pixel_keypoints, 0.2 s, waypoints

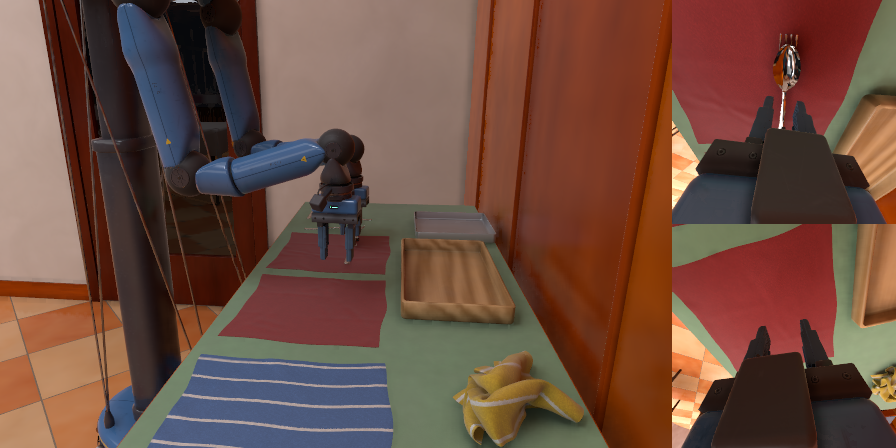R 2 62 1033, 1 96 29, 98 5 -21, 45. L 41 17 1347, 2 96 29, 97 6 -23, 30. Base. Camera 468, -1 -96 -29

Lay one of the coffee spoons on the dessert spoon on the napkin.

R499460500 L513439507522503506505501508 B500500500
